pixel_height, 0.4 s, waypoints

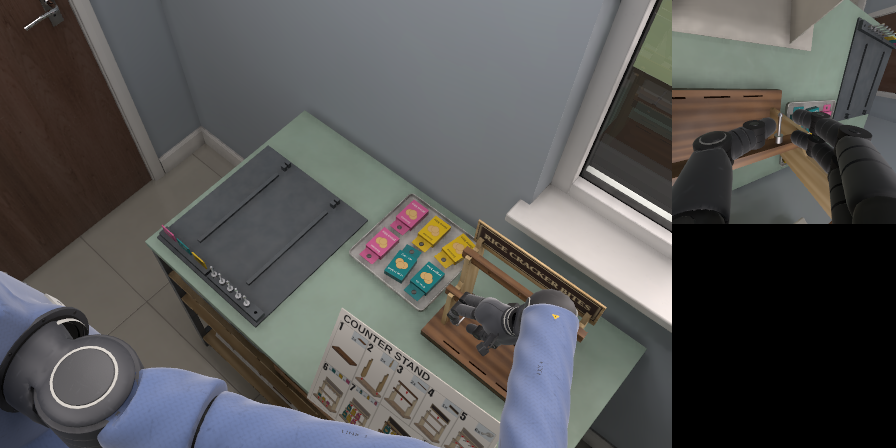R 233 1413 619, -37 85 38, -64 -53 56, 19, tips 0 -22 176, 15 20 178, -15 20 178. Base. Camera 1620, -4 85 53, 100 4 0

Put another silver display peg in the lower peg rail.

R409302296506540534499t500500500i500500500m500500500 B500500500
